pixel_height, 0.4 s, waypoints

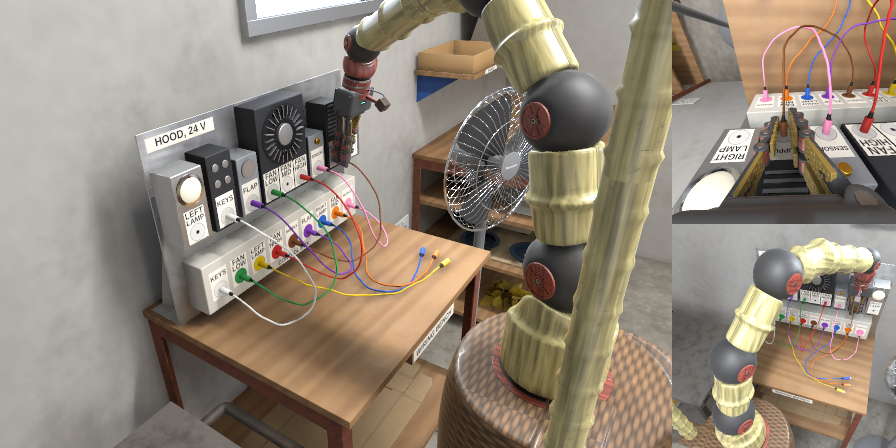R 1 442 1200, -19 97 13, -58 -1 -81, 15. Camera 679, -2 47 88, 100 4 0

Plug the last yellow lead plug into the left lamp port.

R345153243500500500511
